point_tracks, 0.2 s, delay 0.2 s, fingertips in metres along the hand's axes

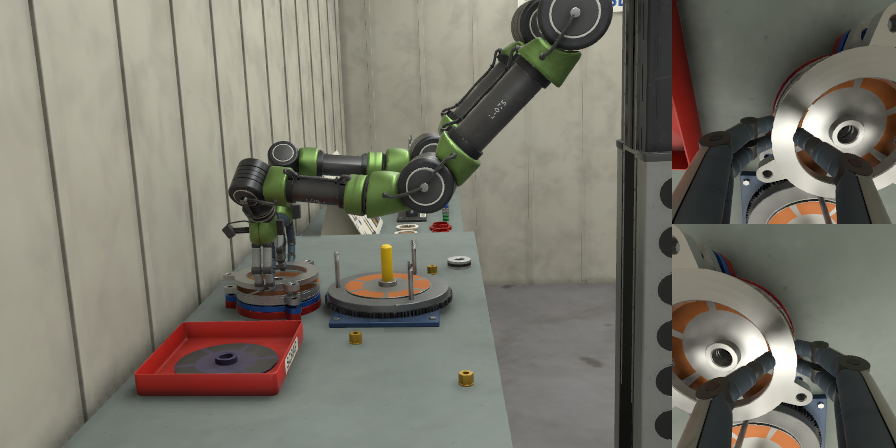R -119 88 1778, 6 98 17, 14 -18 97, 16, tips 0 -16 144, 12 17 146, -12 17 146. L -141 121 1627, 6 97 23, 13 -24 96, 16, tips 0 17 144, 12 -16 146, -12 -17 146. Base. Camera 519, -6 -98 -20
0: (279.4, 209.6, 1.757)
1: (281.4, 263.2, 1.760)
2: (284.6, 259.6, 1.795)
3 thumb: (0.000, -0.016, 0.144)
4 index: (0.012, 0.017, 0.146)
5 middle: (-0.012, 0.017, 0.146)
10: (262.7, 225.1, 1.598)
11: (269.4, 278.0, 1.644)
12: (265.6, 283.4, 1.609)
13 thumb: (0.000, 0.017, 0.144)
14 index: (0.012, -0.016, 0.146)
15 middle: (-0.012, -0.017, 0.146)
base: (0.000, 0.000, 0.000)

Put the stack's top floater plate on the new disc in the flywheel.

0: (280.5, 178.9, 1.734)
1: (283.8, 232.2, 1.752)
2: (285.6, 229.8, 1.772)
3 thumb: (0.000, 0.015, 0.126)
4 index: (0.012, -0.010, 0.132)
5 middle: (-0.012, -0.010, 0.133)
10: (265.8, 190.3, 1.591)
11: (270.8, 246.6, 1.622)
12: (268.5, 248.7, 1.601)
13 thumb: (0.000, -0.015, 0.126)
14 index: (0.012, 0.011, 0.132)
15 middle: (-0.012, 0.010, 0.133)
